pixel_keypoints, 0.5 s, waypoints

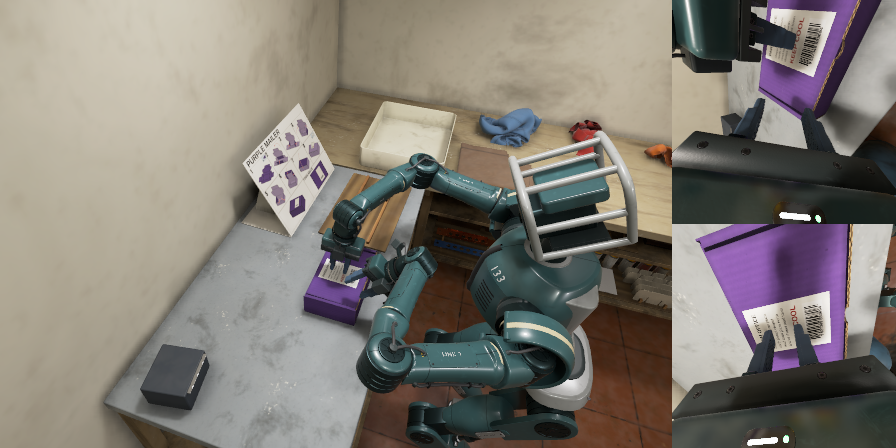R 9 124 1220, -10 71 70, 94 29 -17, 28. L 56 167 1124, -69 36 62, 65 68 32, 52. Base. Camera 1803, 3 -73 -69

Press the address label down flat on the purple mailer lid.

R515529505503568504518575504 L520596401511642409486620424 B500500500
